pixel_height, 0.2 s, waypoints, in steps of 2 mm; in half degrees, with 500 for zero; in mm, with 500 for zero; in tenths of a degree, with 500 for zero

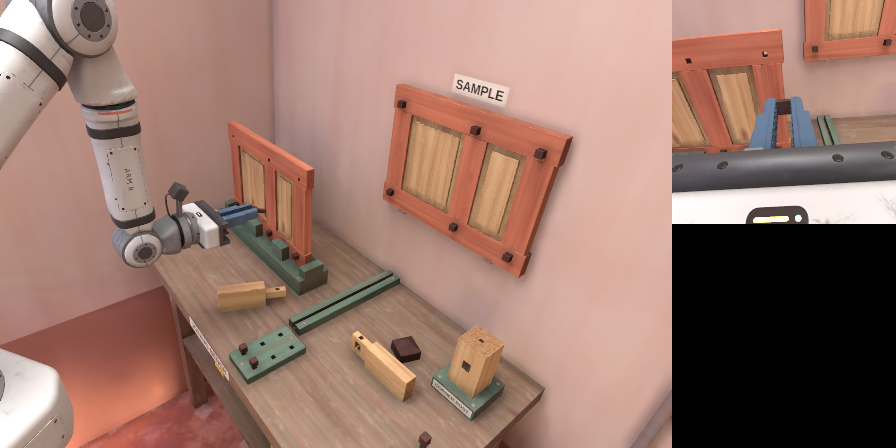R -157 455 776, 77 3 63, 63 0 -77, 13. Base. Camera 1503, 3 52 85, 100 -5 0

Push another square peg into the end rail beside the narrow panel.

R266191532521501474487 B500500500
